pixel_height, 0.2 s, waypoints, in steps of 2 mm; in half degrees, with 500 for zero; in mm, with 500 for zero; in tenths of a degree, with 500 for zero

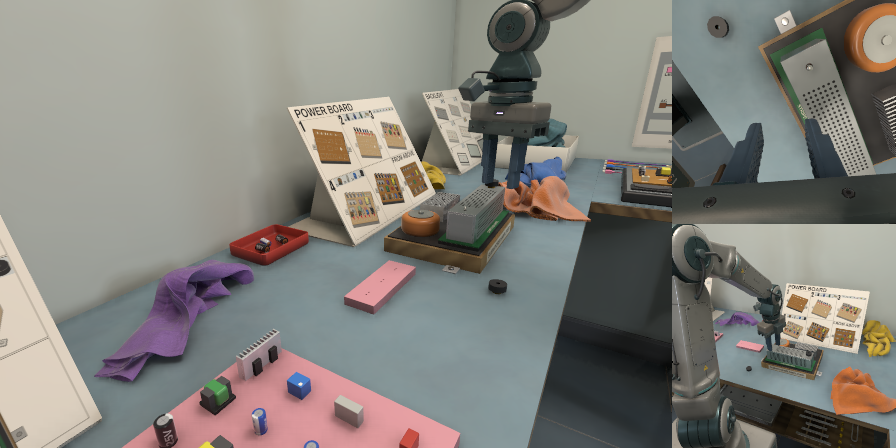R 268 159 621, 0 100 1, -55 -1 83, 36. Base. Camera 1105, -1 35 94, 100 4 0

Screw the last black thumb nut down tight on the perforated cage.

R501183473499450500500 B500500500
